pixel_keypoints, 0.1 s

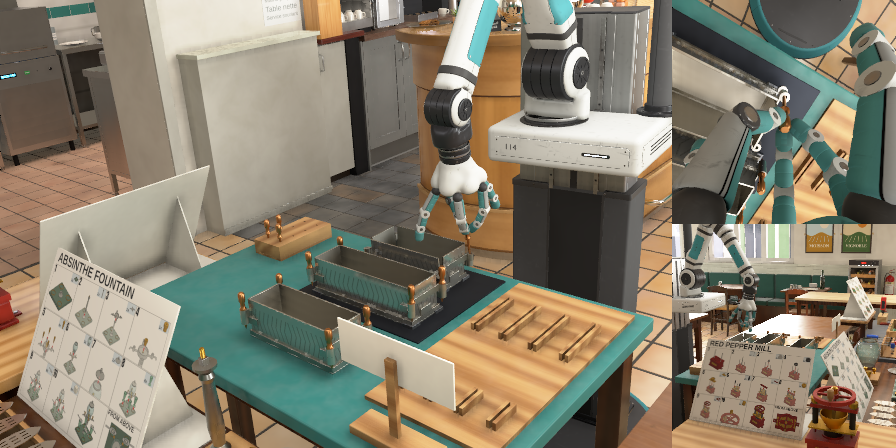R 258 2 1382, 22 85 48, 37 39 -84, 7, tips 0 -11 146, 89 -29 145, 7 10 147, -7 9 146, -89 -29 145. Base. Camera 1497, -9 -93 -37

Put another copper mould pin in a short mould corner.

R619423503624500500629506505t500518489i500500500m490484489r510488491l501500500 B500500500
